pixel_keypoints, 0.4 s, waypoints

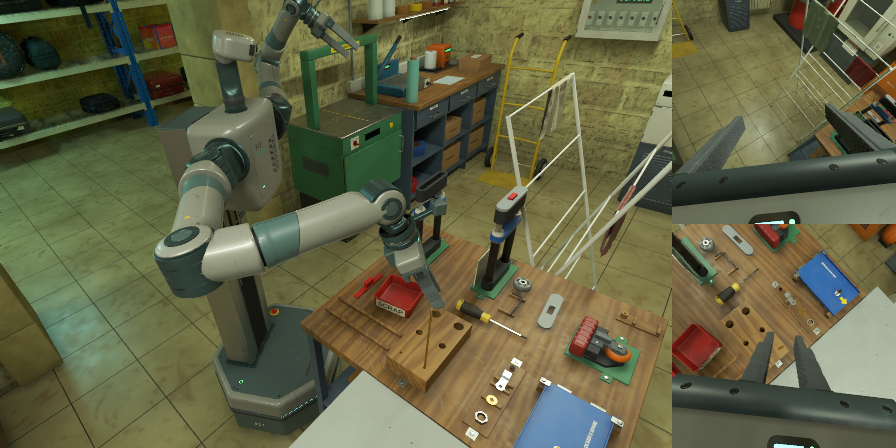R 208 149 812, 49 73 48, -3 57 -82, 32. L 56 -671 1497, 79 52 32, 24 21 -95, 128. Base. Camera 1709, -7 -83 -56

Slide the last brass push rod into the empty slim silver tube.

R574565526594609523598635525 L489208500519234500508246500 B500500500
